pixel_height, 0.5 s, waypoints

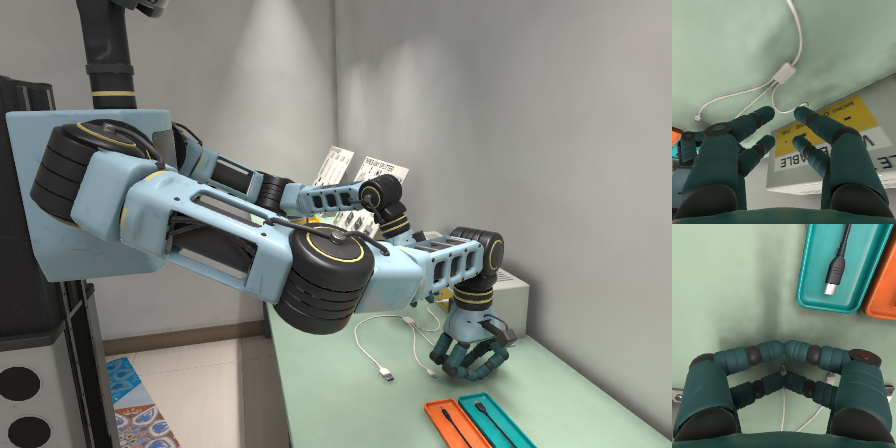R 206 431 639, 0 100 0, -93 0 -36, 0, tips 19 -7 108, 19 7 108, -19 6 109, -19 -7 108. L 165 360 820, 37 91 -19, 47 0 89, 19, tips 19 18 132, 19 -18 131, -19 -18 131, -19 18 131. Base. Camera 430, -1 25 97, 100 3 0

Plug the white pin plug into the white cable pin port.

R452362028500502500500t500500500i500499499m500499499r500501499 L424320056499571500501i500499500m500500500r500500500 B500500500
